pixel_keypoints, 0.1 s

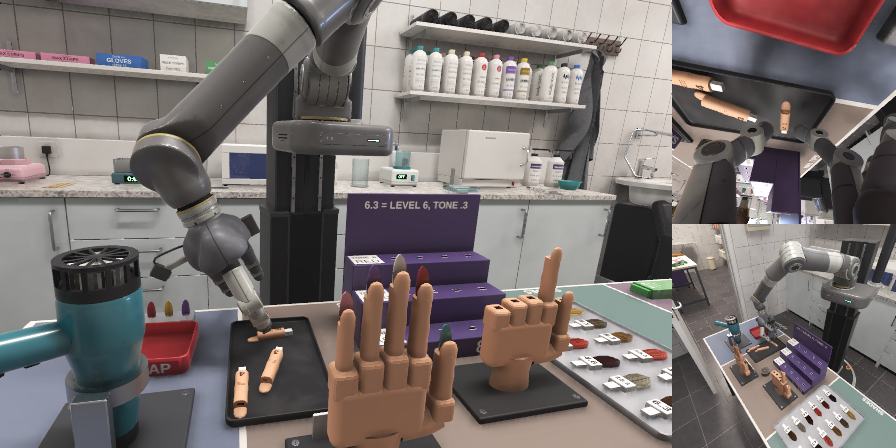R -128 146 618, 39 87 31, -36 -17 92, 27, tips 0 -26 176, 30 125 157, 0 23 178, -30 125 157. Camera 342, 5 -97 -22

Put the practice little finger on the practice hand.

R387553507425654503419634509t500500500i500499500m500500500r500500500
